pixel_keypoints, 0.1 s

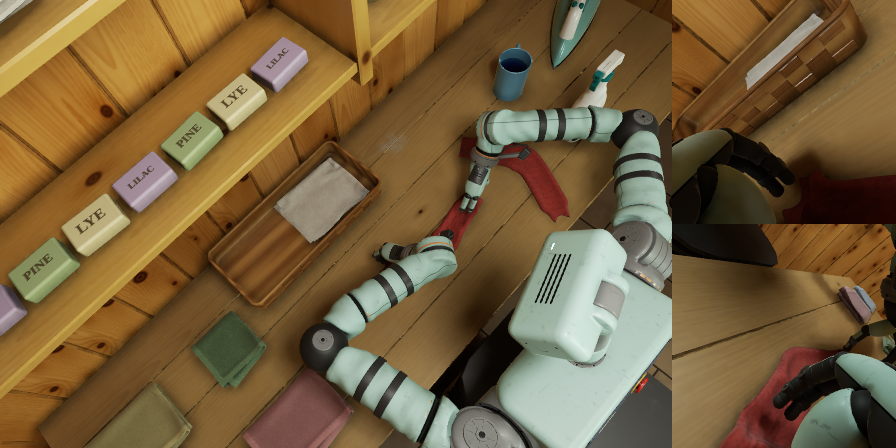R 336 -59 1280, 11 40 91, -52 81 -29, 40, tips 13 13 104, 18 65 105, 3 66 105. L 140 90 1240, 12 39 91, 89 36 -27, 39, tips 13 -14 104, 18 -65 105, 3 -66 105. Base. Camera 2059, -12 -39 -91

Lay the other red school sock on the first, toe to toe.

R641418478639443478629467481t500502500i500498500m500498500 L561521475571557477551542477t500499500i500502500m500502500 B500500500
